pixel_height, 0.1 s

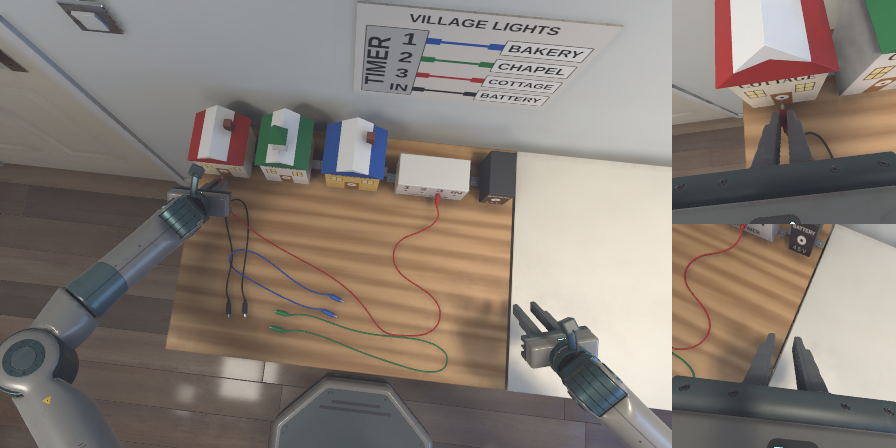R 402 1056 20, -8 86 51, 99 0 15, 28. L -307 1114 326, 5 85 52, 99 0 -11, 11. Base. Camera 1166, -2 98 20, 100 2 0

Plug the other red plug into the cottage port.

R525309110500500500500 L219181052500501500489 B500500500
